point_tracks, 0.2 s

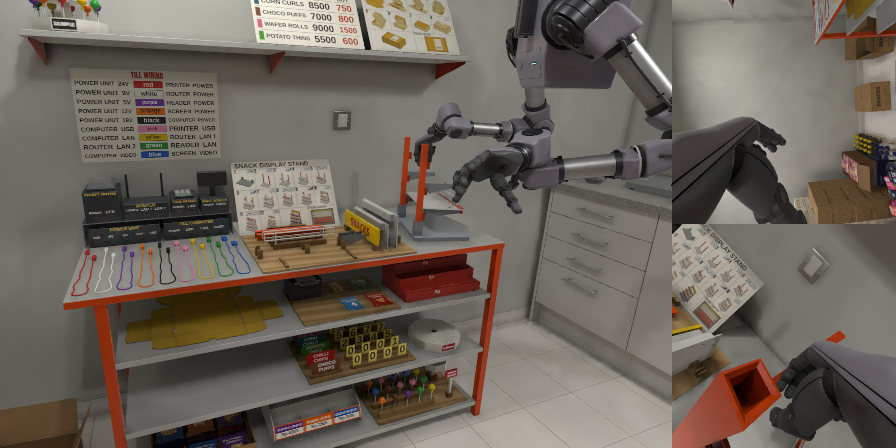R 344 -238 1722, 2 93 37, -54 -30 79, 20, tips 15 29 124, 22 64 125, 5 64 125, -11 40 66, -27 37 59. L 295 -45 855, -18 73 -65, 97 25 0, 96, tips 15 12 123, 26 -105 124, 5 -106 125, -16 -106 122, -40 -102 103. Base. Camera 555, 2 -96 -29
0: (424.3, 131.7, 1.678)
1: (426.2, 163.4, 1.707)
2: (419.1, 161.5, 1.738)
3: (0.015, 0.029, 0.124)
4: (0.022, 0.064, 0.125)
5: (0.005, 0.064, 0.125)
6: (-0.011, 0.040, 0.066)
7: (-0.027, 0.037, 0.059)
10: (484.0, 160.6, 0.934)
11: (515.1, 207.4, 0.856)
12: (457.4, 192.8, 0.855)
13: (0.015, 0.012, 0.123)
14: (0.026, -0.105, 0.124)
15: (0.005, -0.106, 0.125)
16: (-0.016, -0.106, 0.122)
17: (-0.040, -0.102, 0.103)
base: (0.000, 0.000, 0.000)

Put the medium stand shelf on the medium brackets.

0: (414.0, 131.0, 1.697)
1: (417.9, 162.6, 1.716)
2: (408.3, 161.2, 1.751)
3: (0.015, 0.025, 0.124)
4: (0.023, 0.069, 0.125)
5: (0.005, 0.069, 0.125)
10: (483.9, 160.7, 0.934)
11: (515.1, 207.4, 0.855)
12: (457.4, 192.7, 0.855)
